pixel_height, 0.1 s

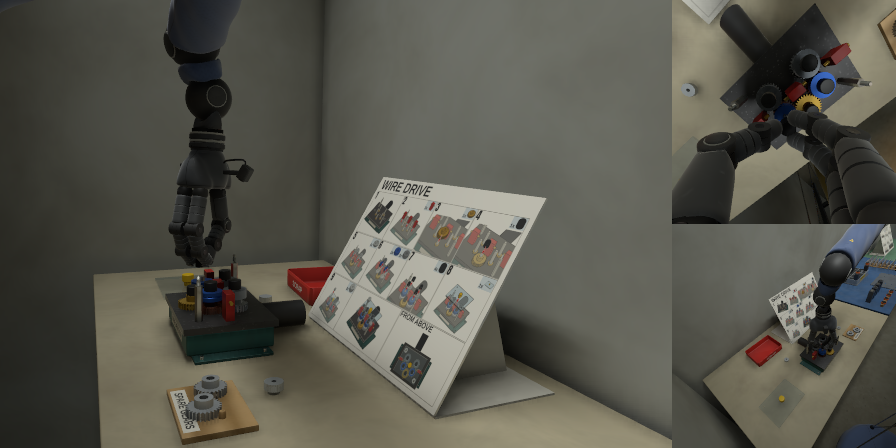R -222 191 939, -2 100 -7, -36 -7 -93, 5, tips 0 -13 175, 15 14 177, -15 15 178. Camera 323, 0 14 99, 100 -3 0

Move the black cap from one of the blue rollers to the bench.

R206237154500500500495t500521490i500487495m500481491
